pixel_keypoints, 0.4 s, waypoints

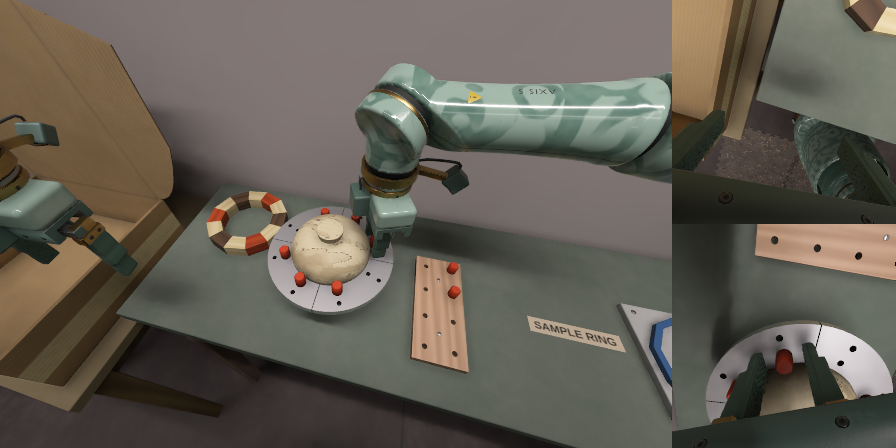R 65 26 417, -1 66 75, 14 74 -65, 36. L -334 46 333, 0 65 76, 99 11 -10, 110. Base. Camera 430, 0 -65 -76

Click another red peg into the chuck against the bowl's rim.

R549432485534500489542539489 L156450498293561499206542499 B500500500
